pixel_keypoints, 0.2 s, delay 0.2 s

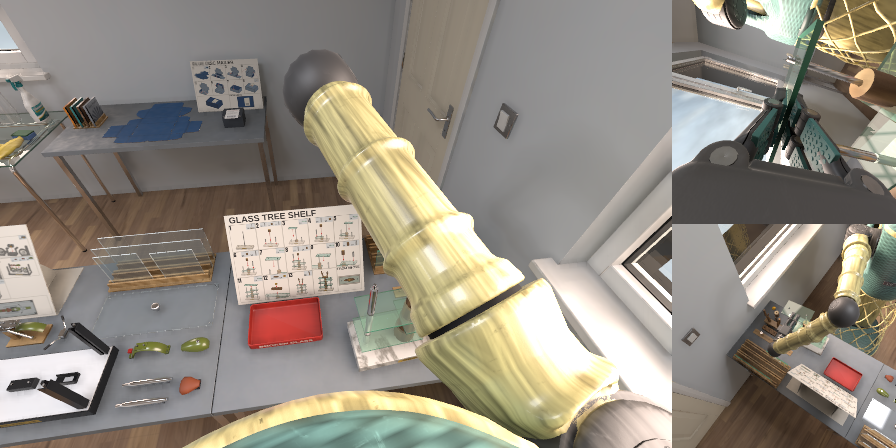R 248 75 727, 22 69 -68, -1 70 71, 6. Base. Head -23 45. Camera 894, 0 -71 -71

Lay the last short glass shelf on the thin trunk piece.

R582496505603544509601551502 B500500500 E501500
